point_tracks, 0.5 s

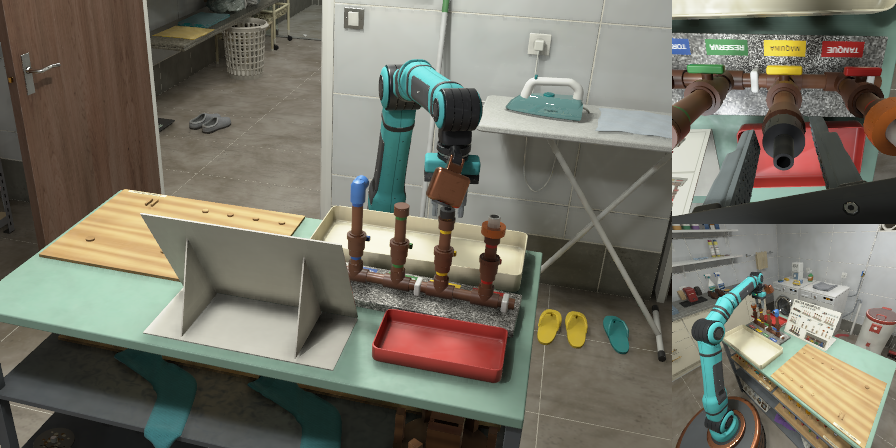R 237 -29 1624, -2 89 46, 100 6 -7, 43. Base. Camera 1811, 2 -89 -46
0: (451.8, 156.8, 1.569)
1: (431.8, 208.3, 1.626)
2: (461.8, 210.0, 1.622)
base: (0.000, 0.000, 0.000)

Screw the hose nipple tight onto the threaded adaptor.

0: (451.7, 156.3, 1.569)
1: (443.2, 214.9, 1.597)
2: (450.8, 203.0, 1.650)
